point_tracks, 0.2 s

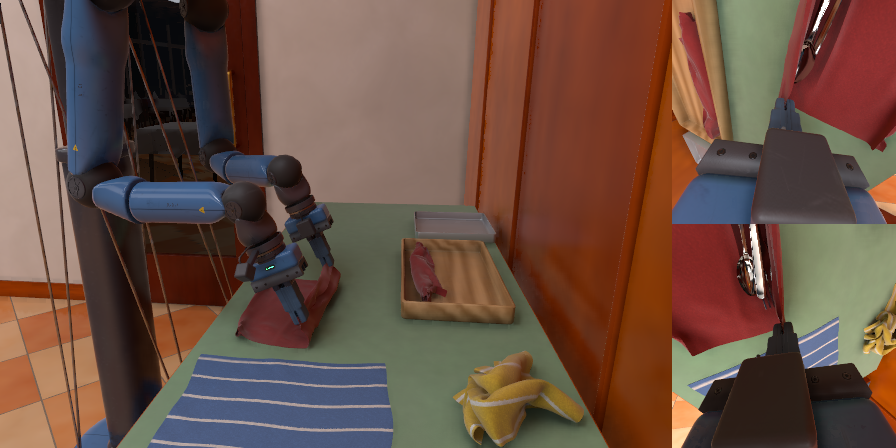R -65 163 878, 41 89 22, 90 -36 -23, 3. L -20 84 1112, 41 88 21, -90 36 24, 2. Base. Camera 468, -1 -96 -29
0: (269.6, 255.1, 0.852)
1: (293.1, 315.3, 0.880)
2: (304.3, 311.3, 0.875)
10: (303.7, 212.9, 1.087)
11: (321.9, 261.4, 1.115)
12: (330.6, 258.0, 1.110)
base: (0.000, 0.000, 0.000)

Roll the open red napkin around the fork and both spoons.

0: (261.6, 258.1, 0.855)
1: (287.5, 317.3, 0.883)
2: (299.7, 312.3, 0.877)
10: (297.2, 216.1, 1.092)
11: (317.6, 263.6, 1.119)
12: (326.5, 259.7, 1.113)
